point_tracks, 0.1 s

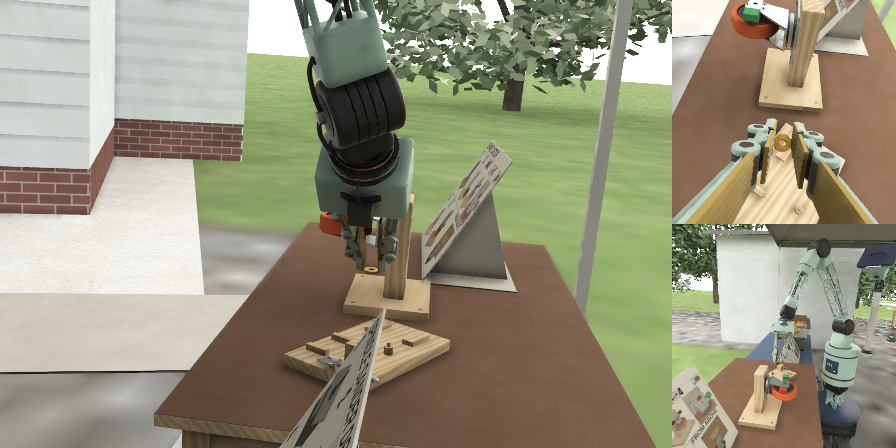R 55 48 1176, 8 55 83, 98 10 -16, 21. Base. Camera 450, 7 -97 -22
0: (367.5, 209.9, 1.077)
1: (357.8, 253.1, 1.179)
2: (384.2, 255.9, 1.173)
base: (0.000, 0.000, 0.000)

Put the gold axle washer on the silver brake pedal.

0: (360.9, 185.4, 1.109)
1: (352.2, 227.6, 1.212)
2: (371.7, 229.3, 1.209)
